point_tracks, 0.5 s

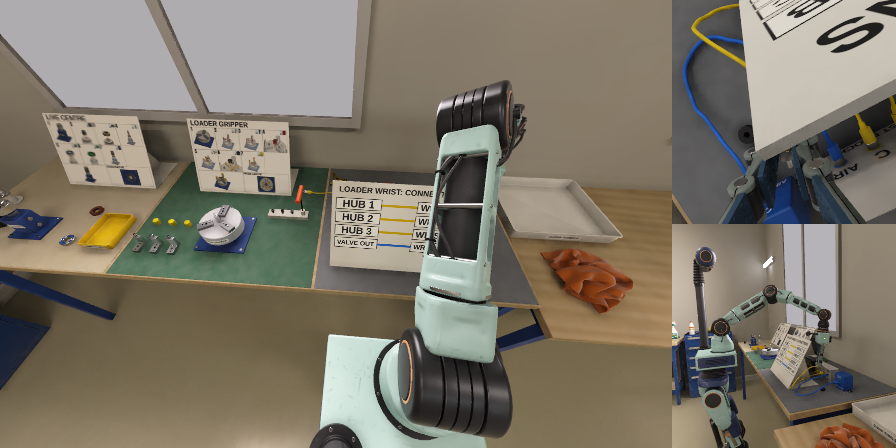R 433 -51 779, -3 71 70, -95 -24 21, 14. Base. Camera 1559, 0 -62 -79
0: (475.8, 178.9, 0.695)
1: (464.9, 209.4, 0.775)
2: (454.5, 207.1, 0.782)
base: (0.000, 0.000, 0.000)

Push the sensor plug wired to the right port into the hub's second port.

0: (434.8, 170.9, 0.716)
1: (426.1, 201.0, 0.798)
2: (420.3, 199.7, 0.802)
